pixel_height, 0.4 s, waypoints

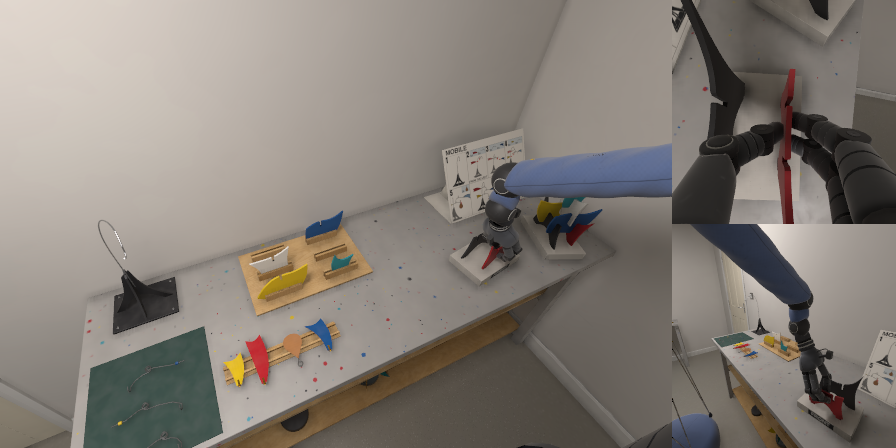R 551 823 744, 39 89 23, 54 -1 -84, 0, tips 0 -10 176, 15 13 178, -15 12 177. Base. Head -15 43. Camera 922, 0 69 73, 100 1 0

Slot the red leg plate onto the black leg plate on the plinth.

R497249091496500497500t500521489i500481491m500483492 B500500500
